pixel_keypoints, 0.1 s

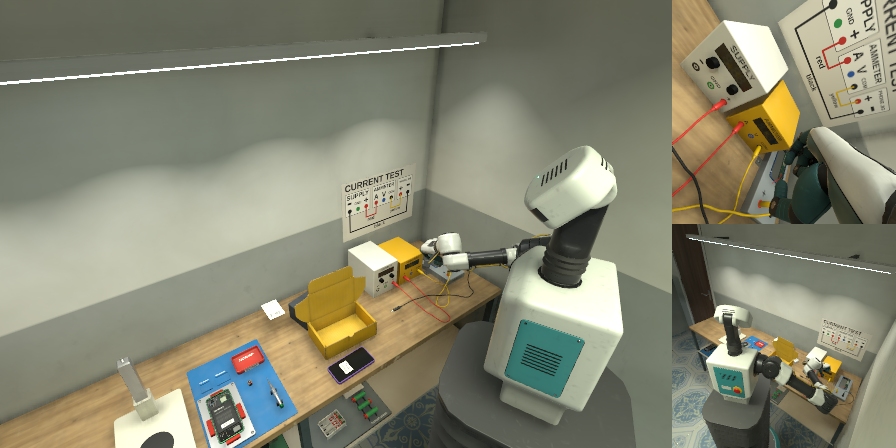R 398 154 1385, 36 63 69, -56 -45 70, 12, tips 17 28 106, 17 66 108, 7 43 74, -10 41 66, -22 39 60. Base. Camera 999, -4 -87 -50

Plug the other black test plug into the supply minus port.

R588533500593567492585559498t500499500i500500500m500500500r500500500l500500500 B500500500
